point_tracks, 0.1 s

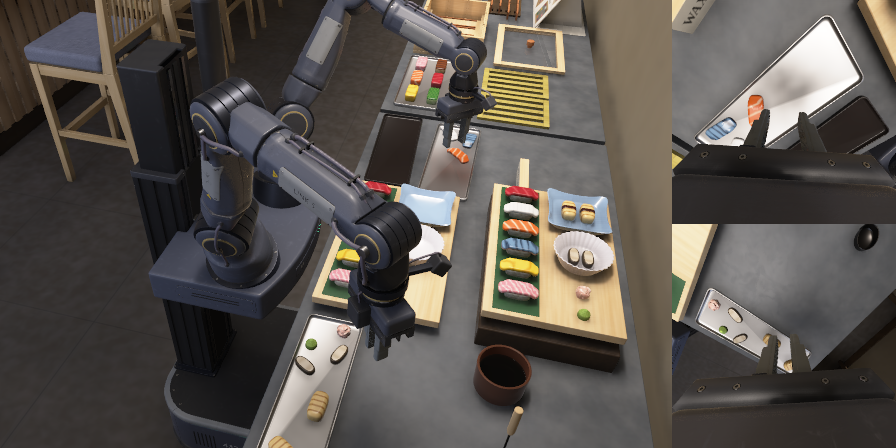R 61 183 898, -1 76 65, 43 59 -68, 16. L 299 -212 1509, -2 77 64, -88 29 -38, 37. Base. Camera 1753, 2 -76 -65
0: (380.7, 290.2, 0.820)
1: (370.1, 336.4, 0.910)
2: (381.5, 353.7, 0.886)
10: (460.9, 96.1, 1.431)
11: (444.3, 141.6, 1.498)
12: (462.4, 136.3, 1.519)
base: (0.000, 0.000, 0.000)

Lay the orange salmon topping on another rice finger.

0: (380.7, 290.1, 0.820)
1: (370.1, 336.3, 0.910)
2: (381.4, 353.5, 0.886)
10: (467.7, 91.5, 1.466)
11: (450.5, 135.5, 1.535)
12: (469.1, 131.1, 1.553)
